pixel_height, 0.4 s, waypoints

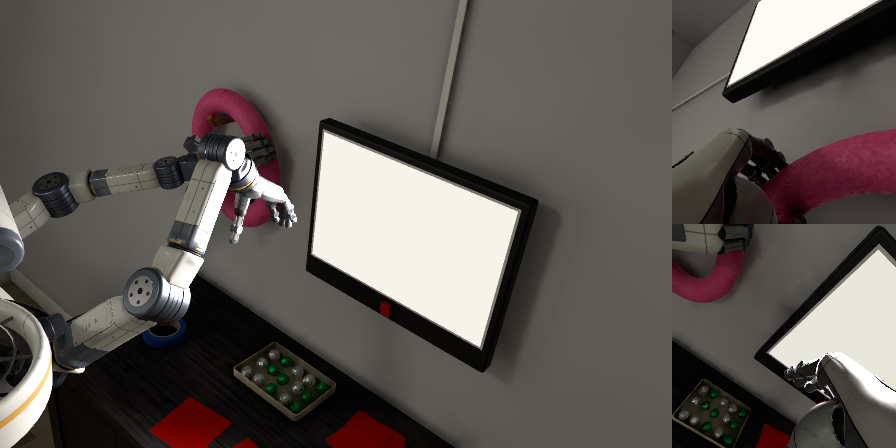R -93 616 1050, 0 100 0, 65 0 76, 96, tips 15 -12 123, 21 106 124, 4 106 125, -13 107 122, -28 104 102. L -116 600 1370, 64 0 77, -70 42 58, 42, tips 16 -20 124, 21 -77 125, 4 -76 125, -12 -75 121, -28 -75 109. Camera 1116, 5 49 87, 99 -10 0

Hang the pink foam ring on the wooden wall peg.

R256227500 L261153517500500500528t499518500i500483500m500484500r500484500l500483499
